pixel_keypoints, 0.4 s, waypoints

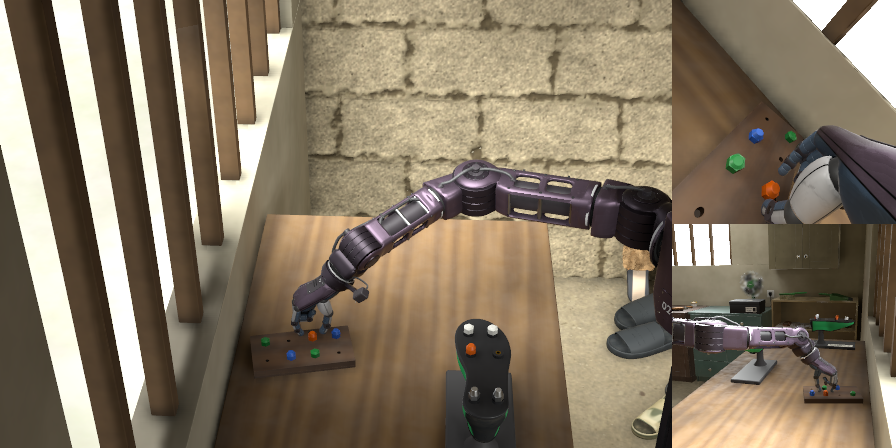R -46 201 2123, 3 81 59, -100 7 -5, 16, tips 12 19 104, 13 60 105, 5 36 62, -9 34 55, -18 33 50. Base. Camera 1451, -3 -81 -59

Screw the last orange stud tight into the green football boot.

R472589503482661503467662503t500506500i500492500m500500500r500500500l500500500 B500500500
